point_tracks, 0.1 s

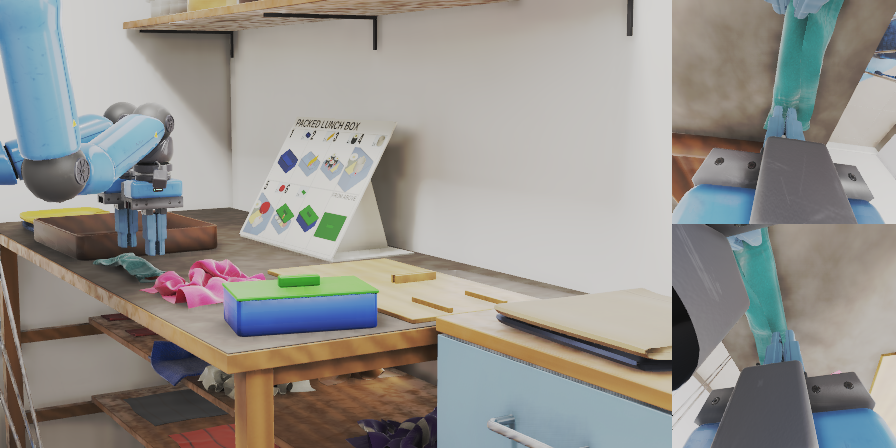R -326 43 1968, 0 99 12, 88 -6 46, 7. L -395 31 2067, 1 99 13, -88 7 -46, 7. Base. Camera 344, -1 -99 -13
0: (152.3, 180.5, 1.953)
1: (146.9, 247.5, 1.961)
2: (161.1, 246.4, 1.974)
10: (123.9, 176.2, 2.051)
11: (119.2, 240.0, 2.061)
12: (132.9, 238.9, 2.073)
base: (0.000, 0.000, 0.000)

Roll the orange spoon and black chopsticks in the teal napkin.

0: (152.3, 180.6, 1.952)
1: (146.1, 247.7, 1.961)
2: (161.9, 246.5, 1.974)
10: (123.9, 176.3, 2.051)
11: (118.4, 240.2, 2.060)
12: (133.8, 239.0, 2.074)
